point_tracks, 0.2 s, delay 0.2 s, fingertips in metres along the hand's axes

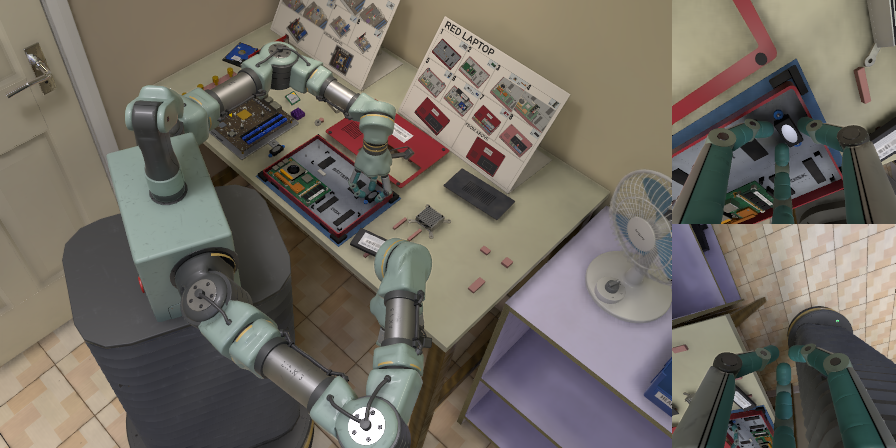R 108 212 1289, -1 61 79, -100 -2 0, 13, tips 0 -15 146, 13 7 146, -13 7 147. L 90 -80 1721, -3 69 73, 70 54 -48, 29, tips 0 26 147, 17 -13 145, -17 -13 145. Base. Camera 2136, 1 -61 -79
0: (396.4, 300.5, 1.195)
1: (400.0, 333.2, 1.289)
2: (382.6, 332.9, 1.290)
3 thumb: (0.000, -0.015, 0.146)
4 index: (0.013, 0.007, 0.146)
5 middle: (-0.013, 0.007, 0.147)
10: (373.1, 156.3, 1.633)
11: (376.8, 196.7, 1.709)
12: (363.0, 186.8, 1.732)
13 thumb: (0.000, 0.026, 0.147)
14 index: (0.017, -0.013, 0.145)
15 middle: (-0.017, -0.013, 0.145)
base: (0.000, 0.000, 0.000)

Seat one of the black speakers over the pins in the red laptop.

0: (396.4, 300.4, 1.195)
1: (400.1, 333.3, 1.289)
2: (382.6, 332.9, 1.290)
4 index: (0.013, 0.008, 0.147)
10: (373.1, 152.4, 1.622)
11: (377.1, 193.3, 1.698)
12: (362.8, 183.2, 1.722)
13 thumb: (0.000, 0.028, 0.147)
14 index: (0.018, -0.013, 0.146)
15 middle: (-0.018, -0.013, 0.146)
